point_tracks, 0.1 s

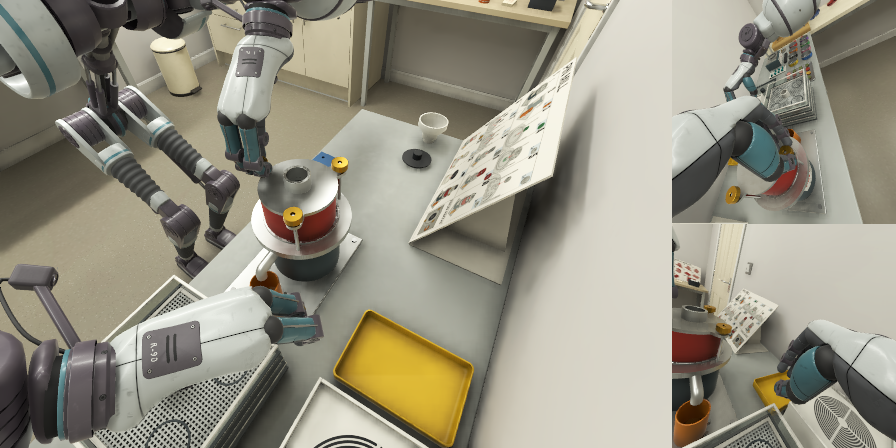R -64 123 364, 36 31 88, 89 -39 -23, 15, tips 21 40 153, 30 76 154, 6 75 154. L -124 -107 501, 0 63 78, 16 -77 62, 13, tips 29 -41 152, 34 -76 154, 7 -72 153. Base. Camera 540, 1 -63 -77
0: (207.2, 326.7, 0.258)
1: (268.3, 332.3, 0.368)
2: (293.6, 323.1, 0.360)
3: (0.021, 0.040, 0.153)
4: (0.030, 0.076, 0.154)
5: (0.006, 0.075, 0.154)
10: (240.9, 84.5, 0.408)
11: (261.7, 150.7, 0.511)
12: (255.4, 163.6, 0.491)
13: (0.029, -0.041, 0.152)
14: (0.034, -0.076, 0.154)
15: (0.007, -0.072, 0.153)
base: (0.000, 0.000, 0.000)

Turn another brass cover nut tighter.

0: (206.5, 326.9, 0.258)
1: (267.9, 332.4, 0.368)
2: (293.2, 323.1, 0.360)
3: (0.022, 0.040, 0.153)
5: (0.006, 0.076, 0.154)
10: (239.7, 84.7, 0.408)
11: (260.3, 153.9, 0.506)
12: (253.2, 161.2, 0.495)
13: (0.023, -0.072, 0.139)
14: (0.031, -0.059, 0.148)
15: (0.008, -0.061, 0.147)
